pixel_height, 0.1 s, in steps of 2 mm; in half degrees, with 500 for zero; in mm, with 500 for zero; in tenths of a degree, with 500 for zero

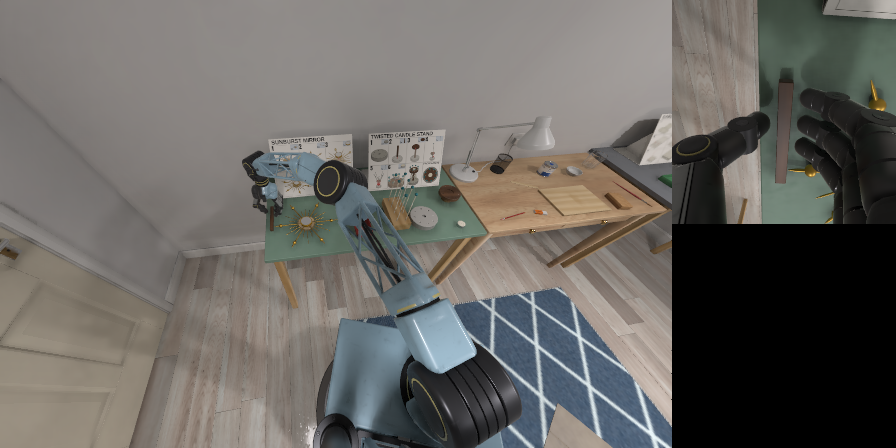R -309 848 746, 0 100 0, 99 0 16, 28, tips 0 -27 175, 30 24 178, 0 24 178, -30 24 178. Base. Camera 1666, 2 79 61, 100 -2 0

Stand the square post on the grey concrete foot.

R270209406500500500499t500500501i500500500m500500500r500500500 B500500500
